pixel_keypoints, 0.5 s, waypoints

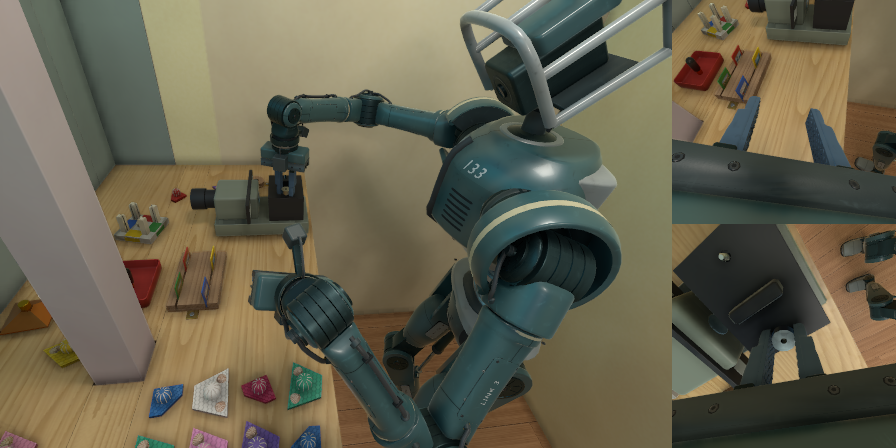R -132 -90 918, -7 79 61, 97 19 -13, 22. L -102 92 588, -41 -5 91, 90 13 41, 50. Base. Camera 1547, 7 -80 -60

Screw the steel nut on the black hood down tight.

R449385501449442512451452491 L460604501 B500500500
